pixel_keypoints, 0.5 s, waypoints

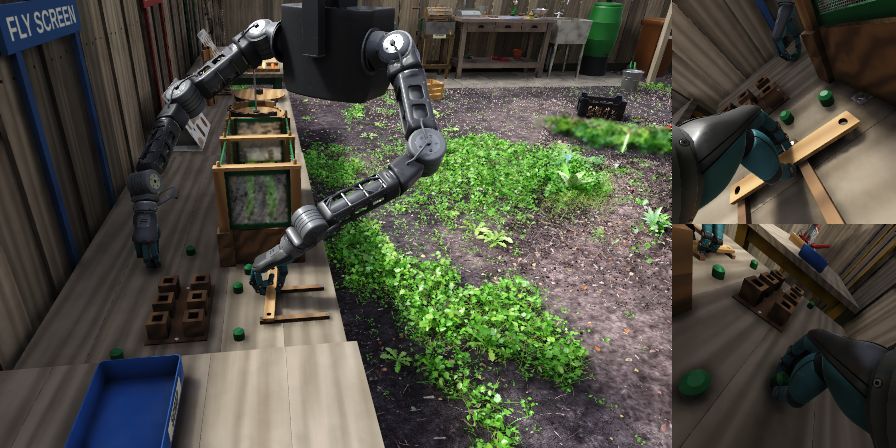R -518 104 1360, -1 89 46, 16 46 -87, 16, tips 16 31 124, 24 62 125, 6 62 125, -10 41 63. L -171 167 1239, -2 88 47, 100 -1 6, 20, tips 15 -28 125, 23 -63 125, 6 -63 126, -10 -40 63. Base. Camera 1481, 2 -88 -47

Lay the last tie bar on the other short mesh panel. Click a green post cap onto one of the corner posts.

R311477492320531487318536496t504531486i497482493m500482491r500501495 L431483461438548461427546464t504463484i498518493m499518491r500500495 B500500500
